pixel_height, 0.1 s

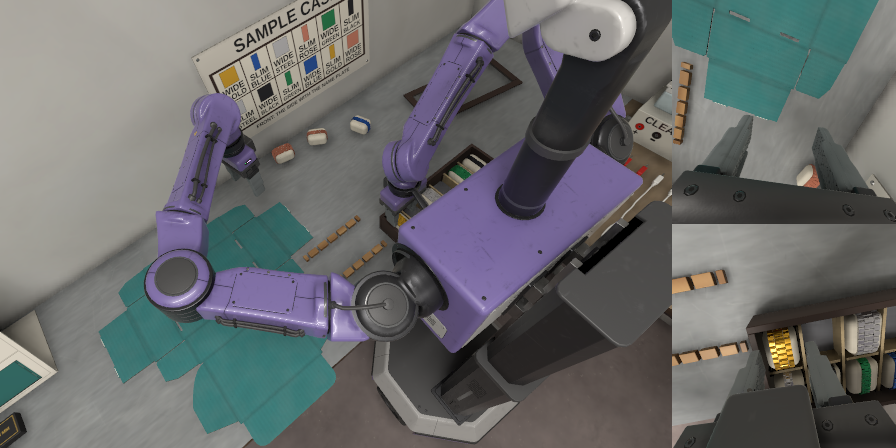R 82 765 475, 1 100 7, 77 -6 64, 47. L -277 693 538, 0 100 0, -76 0 64, 66. Base. Camera 846, -8 86 51, 100 10 0

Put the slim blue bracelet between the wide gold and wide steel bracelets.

R395195092500497500519 L247181153 B500500500
